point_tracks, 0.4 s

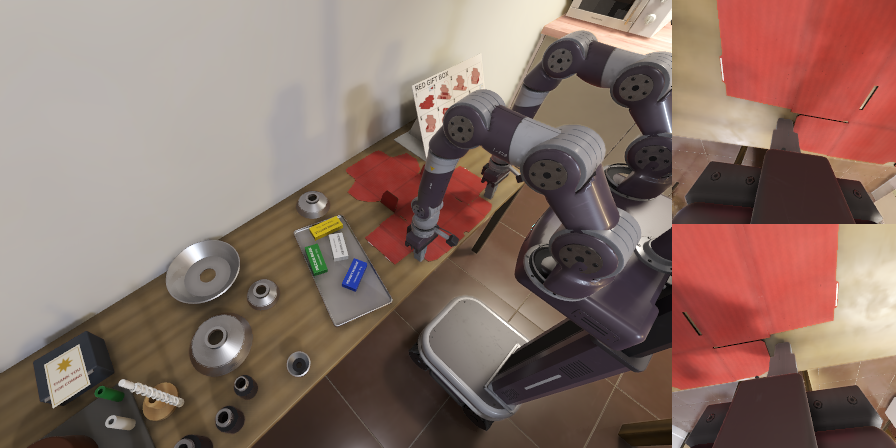R 566 -109 1124, 10 68 72, 76 -52 39, 0. L 264 101 966, 10 69 72, 75 -53 40, 0. Base. Camera 844, -1 -61 -79
0: (497.4, 167.0, 1.038)
1: (486.5, 194.9, 1.120)
2: (489.6, 192.3, 1.128)
10: (422.0, 229.6, 0.880)
11: (420.1, 253.1, 0.970)
12: (416.1, 256.7, 0.962)
base: (0.000, 0.000, 0.000)

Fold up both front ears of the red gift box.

0: (495.8, 169.3, 1.032)
1: (485.1, 197.1, 1.115)
2: (488.2, 194.5, 1.123)
10: (420.9, 225.7, 0.887)
11: (422.0, 251.0, 0.971)
12: (417.9, 254.7, 0.963)
